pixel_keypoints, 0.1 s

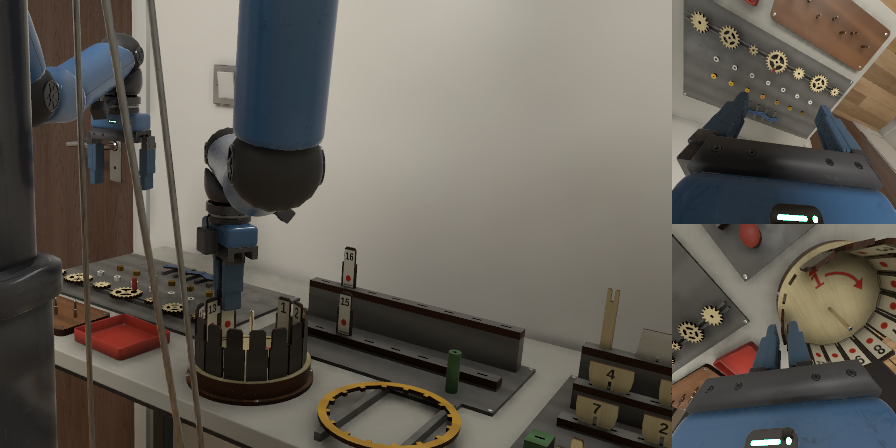R -165 115 1093, -6 97 22, 56 22 -80, 16. L -392 -80 1313, -6 97 22, -95 -12 29, 94. Base. Camera 455, 6 -97 -22

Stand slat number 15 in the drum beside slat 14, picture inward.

R394472495 L286334500 B500500500
